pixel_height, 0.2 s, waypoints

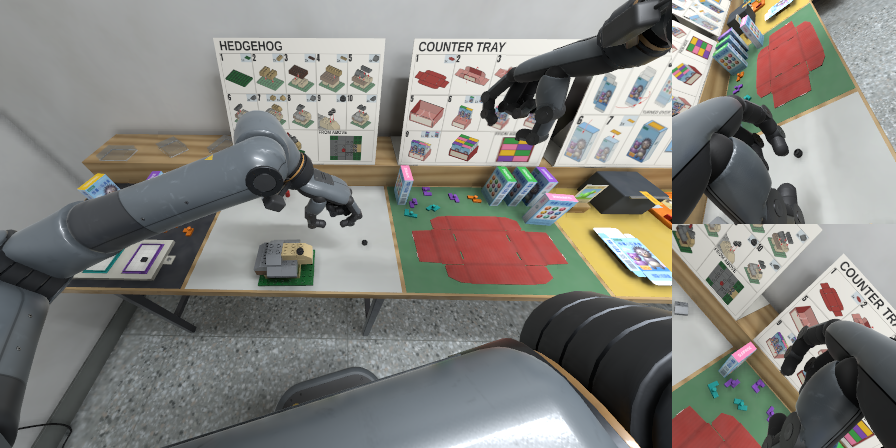R 282 190 354, 1 100 0, -25 1 97, 23, tips 17 19 108, 26 74 109, 6 44 74, -13 40 66. L -7 374 304, -1 100 -3, -97 -2 -25, 15, tips 17 -24 108, 26 -68 109, 6 -44 75, -13 -40 67. Head -14 51. Camera 494, 0 77 63, 100 0 0

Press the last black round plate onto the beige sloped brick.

R505130304500500500501t500500500i499500500m500500500r500500500 L352218106503500499501t500500500i500500500m500500500r500500499
